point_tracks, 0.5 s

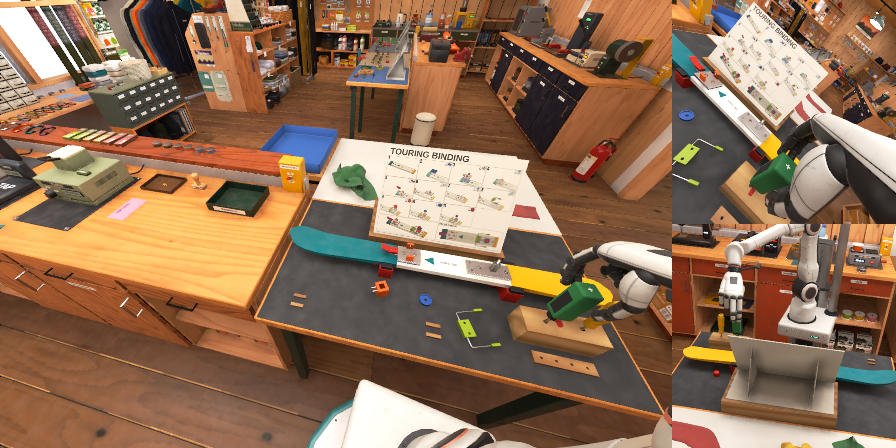R 556 159 540, 3 71 70, 4 -70 71, 63, tips 21 24 176, 33 108 178, 9 108 178, -14 57 92, -30 55 85. Base. Camera 700, 0 -71 -70
0: (629.1, 261.8, 0.456)
1: (598.7, 312.2, 0.511)
2: (572.8, 278.3, 0.570)
3: (0.021, 0.024, 0.176)
4: (0.033, 0.108, 0.178)
5: (0.009, 0.108, 0.178)
6: (-0.014, 0.057, 0.092)
7: (-0.030, 0.055, 0.085)
base: (0.000, 0.000, 0.000)

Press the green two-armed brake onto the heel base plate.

0: (654.3, 243.6, 0.420)
1: (618.6, 300.0, 0.474)
2: (588.7, 265.2, 0.533)
6: (-0.014, 0.057, 0.094)
7: (-0.030, 0.056, 0.085)
